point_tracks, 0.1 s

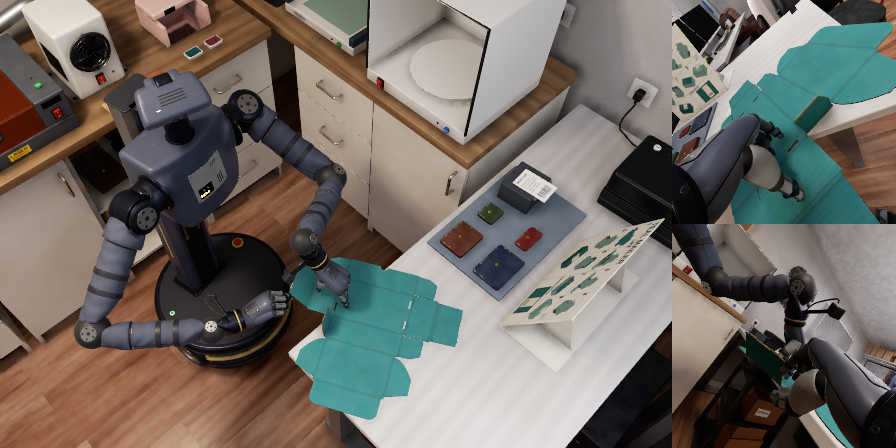R -143 223 1776, 71 8 70, 56 -66 -49, 15, tips 15 25 124, 15 66 125, 6 44 74, -10 40 66, -21 39 60. L -8 213 1796, -1 55 83, -84 -45 29, 57, tips 13 3 125, 15 -94 127, 6 -44 72, -10 -40 65, -21 -39 58. Base. Camera 2418, -1 -57 -82
0: (250.9, 301.6, 1.692)
1: (281.6, 305.1, 1.785)
2: (288.0, 297.7, 1.768)
3: (0.015, 0.025, 0.124)
4: (0.015, 0.066, 0.125)
5: (0.006, 0.044, 0.074)
6: (-0.010, 0.040, 0.066)
7: (-0.021, 0.039, 0.060)
10: (332.2, 276.7, 1.696)
11: (320.9, 290.5, 1.807)
12: (343.4, 303.4, 1.784)
13: (0.013, 0.003, 0.125)
14: (0.015, -0.094, 0.127)
15: (0.006, -0.044, 0.072)
16: (-0.010, -0.040, 0.065)
17: (-0.021, -0.039, 0.058)
base: (0.000, 0.000, 0.000)

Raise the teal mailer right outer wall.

0: (252.4, 301.1, 1.689)
1: (282.6, 305.1, 1.783)
2: (289.6, 297.3, 1.764)
4: (0.014, 0.071, 0.126)
10: (332.4, 277.4, 1.698)
11: (324.5, 293.0, 1.805)
12: (340.0, 301.9, 1.790)
13: (0.015, -0.015, 0.127)
14: (0.016, -0.077, 0.129)
15: (0.006, -0.044, 0.069)
16: (-0.010, -0.040, 0.062)
17: (-0.020, -0.039, 0.055)
